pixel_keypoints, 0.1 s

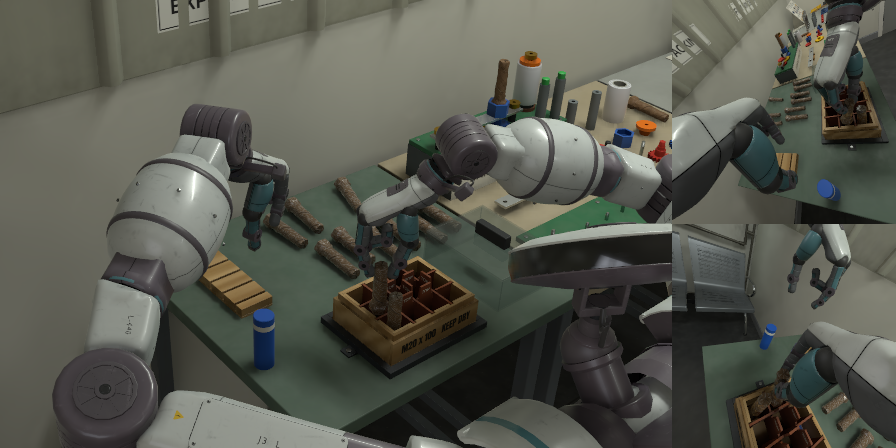R 78 74 1638, -7 90 42, -99 -10 5, 6, tips 21 40 153, 23 78 155, 9 56 78. L -116 6 1579, -4 84 55, -37 50 -79, 34, tips 21 -20 153, 21 -95 155, 9 -54 93. Base. Camera 1126, 3 -84 -55

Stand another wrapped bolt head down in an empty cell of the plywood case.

R551474505550570504538569504t501520494i503481494m500500500 L429408500t500500500i500501500m500500500 B500500500
